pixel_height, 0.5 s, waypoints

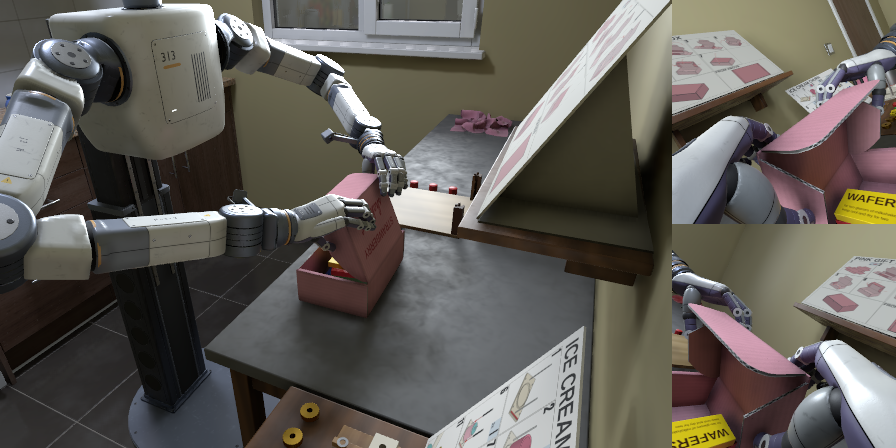R 9 437 784, 51 75 43, 73 -64 24, 65, tips 19 7 124, 21 87 126, 4 88 125, -12 88 122, -28 90 109. L 82 437 943, 1 74 -67, -30 64 71, 66, tips 19 -7 125, 20 -87 126, 4 -88 126, -12 -88 122, -27 -90 109. Base. Camera 602, -1 47 88, 100 2 0

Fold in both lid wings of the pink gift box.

R336246127497473507499t498500500i500500500m499499500r500500500l500500500 L368209128507527503499t497498499i500500500m500500500r500500500l500500500 B500500500
